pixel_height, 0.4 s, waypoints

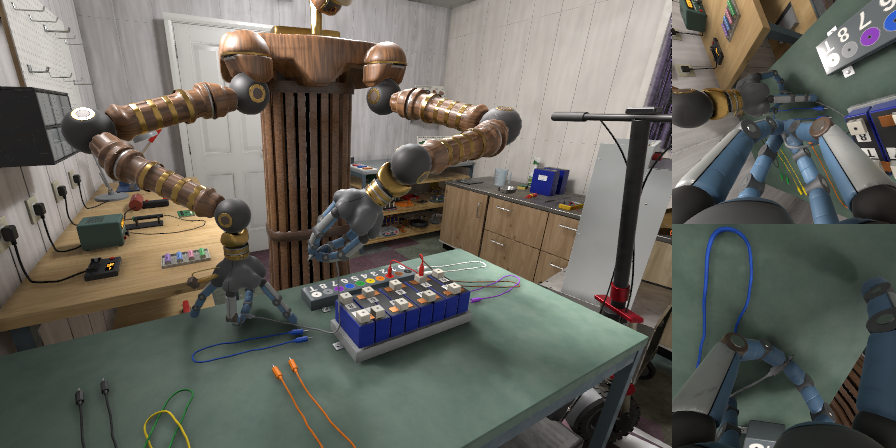R -239 515 725, 0 100 0, 8 0 100, 6, tips 0 -12 162, 131 0 168, 0 13 162, -132 0 169. L -38 306 702, -68 72 11, 59 45 67, 6, tips 0 13 179, 12 0 179, 0 -13 179, -15 0 178. Base. Camera 529, 0 33 94, 100 -1 0

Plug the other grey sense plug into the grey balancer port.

R249286094503493475494t500510492i489500506m500484488r506500504 L323246230529460476494t498479487i474502483m497526483r529501482 B500500500
